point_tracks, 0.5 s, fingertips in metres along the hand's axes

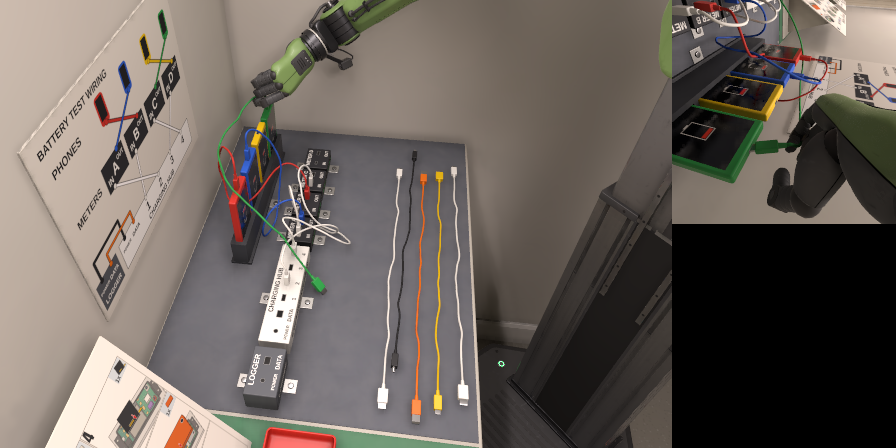R -164 -263 1123, -85 25 47, -16 72 -67, 11, tips 17 29 107, 17 67 108, 6 44 73, -10 41 66. Base. Camera 824, 0 -69 -73
0: (302.9, 70.9, 1.067)
1: (256.1, 88.9, 1.133)
2: (252.1, 97.5, 1.113)
3 thumb: (0.017, 0.029, 0.107)
4 index: (0.017, 0.067, 0.108)
5 middle: (0.006, 0.044, 0.073)
6 ring: (-0.010, 0.041, 0.066)
base: (0.000, 0.000, 0.000)

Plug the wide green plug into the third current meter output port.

0: (311.2, 69.3, 1.064)
1: (266.6, 91.8, 1.135)
2: (263.3, 101.1, 1.114)
3 thumb: (0.017, 0.029, 0.106)
5 middle: (0.006, 0.044, 0.075)
